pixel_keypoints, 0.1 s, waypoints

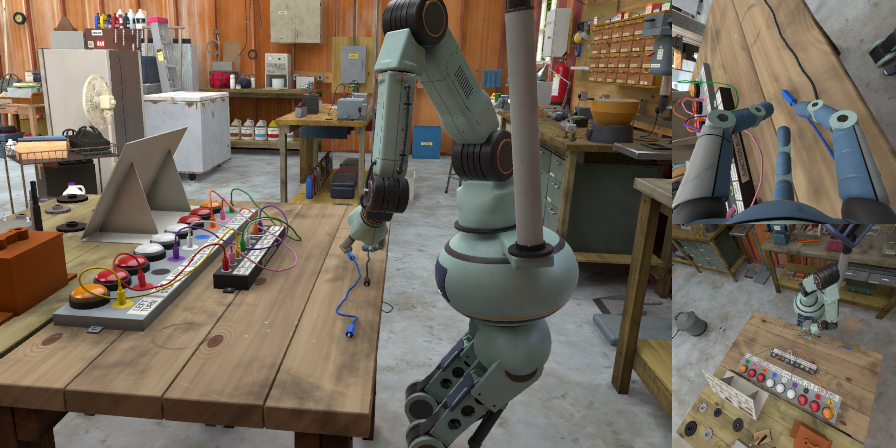R 49 44 1354, -21 41 89, 15 91 -39, 29, tips 0 -22 147, 20 12 147, -19 11 147. Base. Camera 464, 1 -96 -27

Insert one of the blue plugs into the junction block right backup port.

R529503526515521522518546525t500499501i500500500m501501500 B500500500
